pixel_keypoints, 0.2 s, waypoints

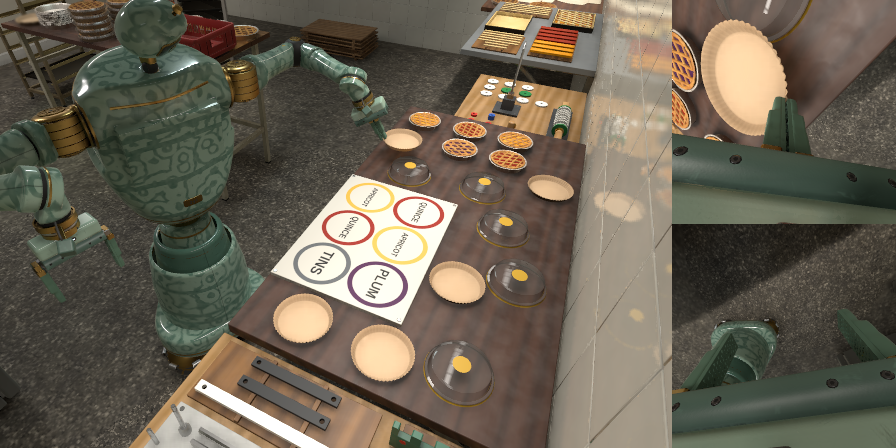R -489 106 851, 8 79 61, -65 50 -57, 110. L 155 -295 1431, 49 70 52, -86 29 42, 0. Base. Camera 790, 0 -75 -66

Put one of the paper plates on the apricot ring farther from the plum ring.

R227508500 L527325480538376477546372470
